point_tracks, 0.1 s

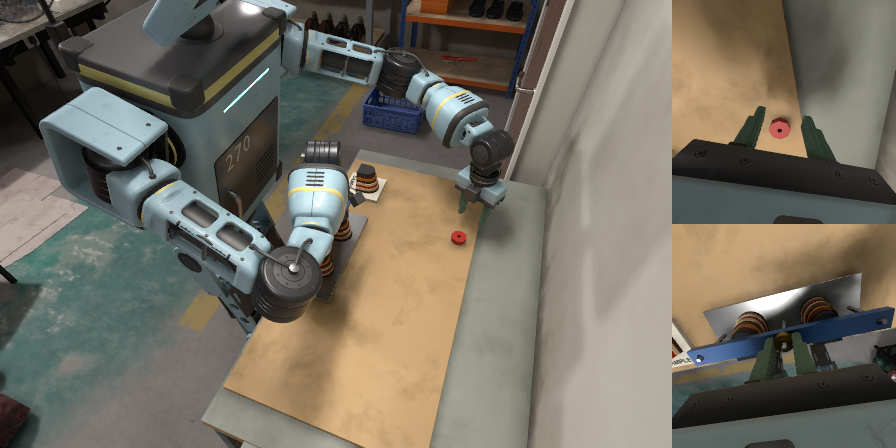R -18 6 983, 3 69 73, -37 68 -63, 23. L 353 -24 1048, 4 68 73, 67 52 -52, 51. Base. Camera 840, -4 -68 -73
0: (324.8, 188.4, 0.896)
1: (330.8, 219.3, 0.996)
2: (323.9, 231.5, 0.969)
10: (481.9, 178.3, 0.960)
11: (483.1, 220.8, 1.029)
12: (459.8, 206.8, 1.066)
base: (0.000, 0.000, 0.000)

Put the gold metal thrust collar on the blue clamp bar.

0: (324.8, 188.3, 0.896)
1: (331.7, 217.7, 1.000)
2: (322.9, 233.3, 0.965)
10: (481.7, 178.5, 0.960)
11: (482.3, 220.7, 1.030)
12: (460.4, 207.3, 1.065)
